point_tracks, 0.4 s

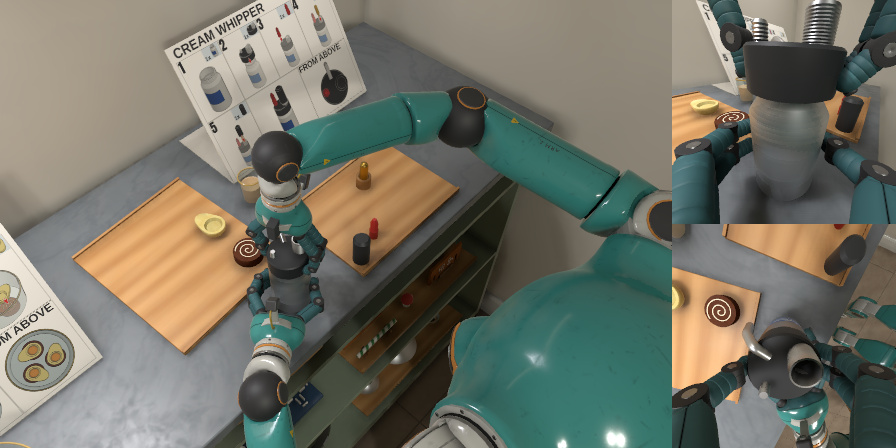R -81 53 1027, 0 62 78, 94 27 -22, 63, tips 0 -41 145, 12 40 146, -12 39 146. L -84 103 1081, 10 -65 76, 99 8 -7, 65, tips 0 44 145, 12 -38 147, -12 -38 147. Base. Camera 963, -1 -63 -78
0: (282.0, 209.0, 0.933)
1: (264.3, 247.8, 1.036)
2: (309.9, 261.9, 1.018)
3: (0.000, -0.041, 0.145)
4: (0.012, 0.040, 0.146)
5: (-0.012, 0.039, 0.146)
10: (275.6, 334.6, 0.991)
11: (311.4, 283.5, 1.079)
12: (263.9, 279.4, 1.084)
13: (0.000, 0.044, 0.145)
14: (0.012, -0.038, 0.147)
15: (-0.012, -0.038, 0.147)
base: (0.000, 0.000, 0.000)

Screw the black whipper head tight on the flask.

0: (282.2, 209.0, 0.933)
1: (281.7, 239.3, 1.048)
2: (292.4, 271.0, 1.007)
3: (0.000, -0.012, 0.138)
4: (0.012, 0.017, 0.142)
5: (-0.012, 0.017, 0.142)
10: (275.1, 334.9, 0.991)
11: (306.8, 283.4, 1.080)
12: (267.4, 280.2, 1.085)
13: (0.000, 0.016, 0.140)
14: (0.012, -0.016, 0.142)
15: (-0.012, -0.015, 0.142)
